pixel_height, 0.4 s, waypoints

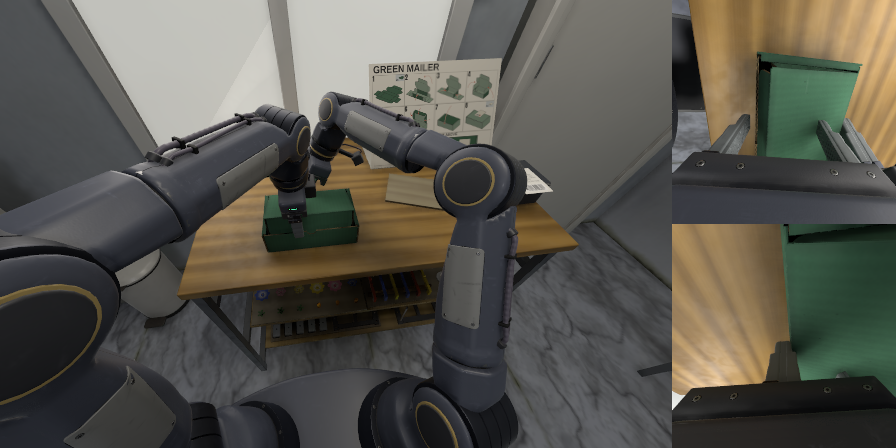R -86 426 502, -42 91 -5, 13 0 -99, 0. L -87 398 389, -3 98 21, -15 -21 97, 86. Base. Camera 486, 0 74 67, 100 0 0

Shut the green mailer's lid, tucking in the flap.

R302190060500501500500 L297220069499500500499 B500500500
